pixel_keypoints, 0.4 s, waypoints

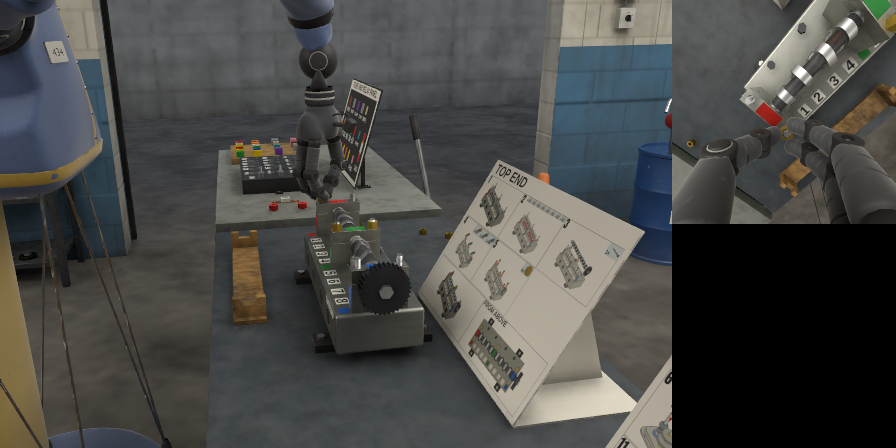R -28 -71 1267, 3 95 32, -66 26 -71, 3, tips 0 -14 176, 15 12 177, -15 12 177. Base. Camera 513, -2 -95 -31

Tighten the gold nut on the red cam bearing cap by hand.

R485364498491448492482449504t500506498i500496498m500496498 B500500500
